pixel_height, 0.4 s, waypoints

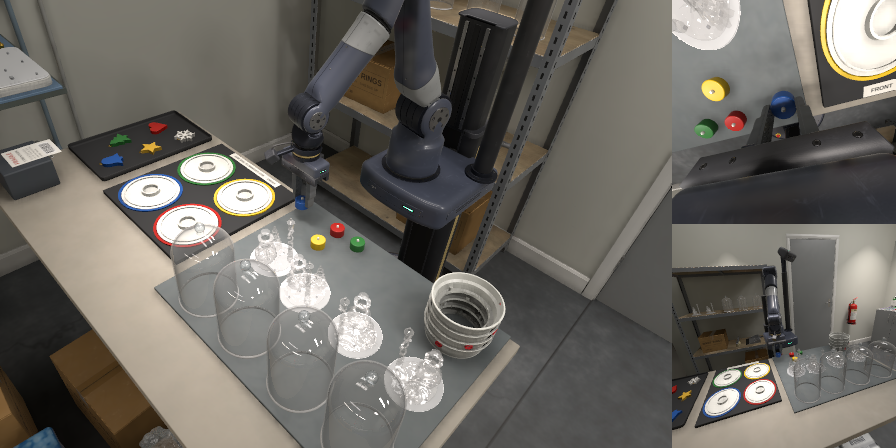R -23 695 895, -2 100 -1, -72 0 69, 33. Base. Camera 763, 5 65 76, 100 -8 0

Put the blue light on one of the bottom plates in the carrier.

R236180085492500508467 B500500500
